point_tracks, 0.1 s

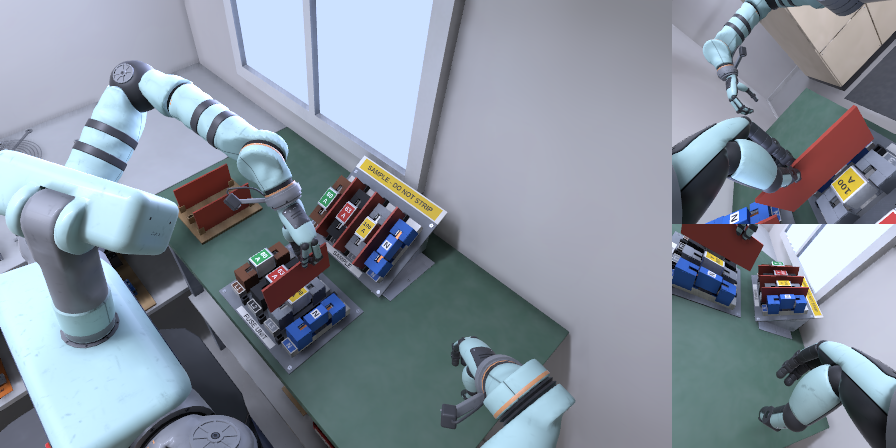R 195 236 658, 0 66 75, 0 -75 66, 37, tips 12 14 104, 18 64 105, 3 65 105. L -58 67 784, 6 71 70, -66 -49 56, 0, tips 12 -31 105, 17 -43 106, 3 -43 105. Base. Camera 803, 0 -66 -76
0: (481.5, 340.5, 0.568)
1: (465.1, 394.3, 0.639)
2: (457.8, 357.7, 0.677)
3: (0.012, 0.014, 0.104)
4: (0.018, 0.064, 0.105)
5: (0.003, 0.065, 0.105)
10: (295.3, 211.7, 0.700)
11: (300.3, 256.5, 0.790)
12: (307.0, 262.4, 0.779)
13: (0.012, -0.031, 0.105)
14: (0.017, -0.043, 0.106)
15: (0.003, -0.043, 0.105)
base: (0.000, 0.000, 0.000)

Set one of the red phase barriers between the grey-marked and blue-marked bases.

0: (481.3, 340.4, 0.568)
1: (465.0, 394.1, 0.640)
2: (457.7, 357.6, 0.677)
10: (304.2, 228.4, 0.692)
11: (307.3, 267.9, 0.787)
12: (314.3, 274.3, 0.777)
13: (0.014, -0.046, 0.099)
14: (0.016, -0.032, 0.102)
15: (0.003, -0.039, 0.103)
